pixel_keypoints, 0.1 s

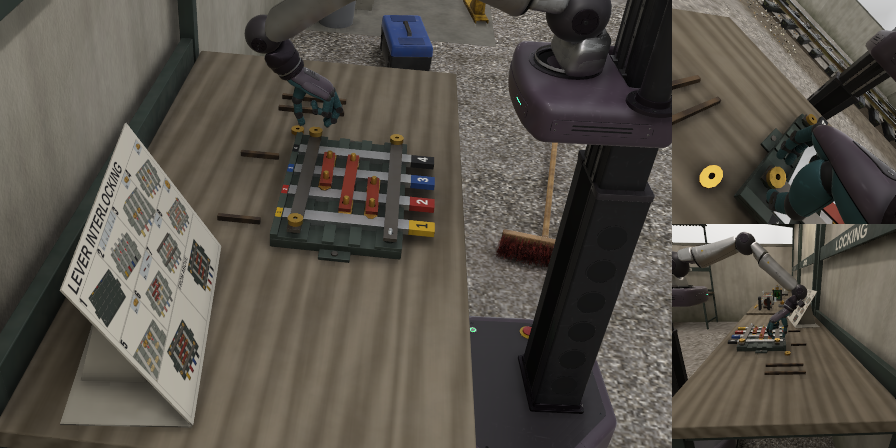R -47 -230 1753, -6 80 60, 99 -3 14, 40, tips 15 19 125, 24 74 126, 7 74 125, -10 41 65, -22 39 59. Base. Camera 951, 5 -80 -60

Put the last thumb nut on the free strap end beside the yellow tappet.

R469251519453329513480320523t500500500i500500500m500500500r500499501l500500500 B500500500
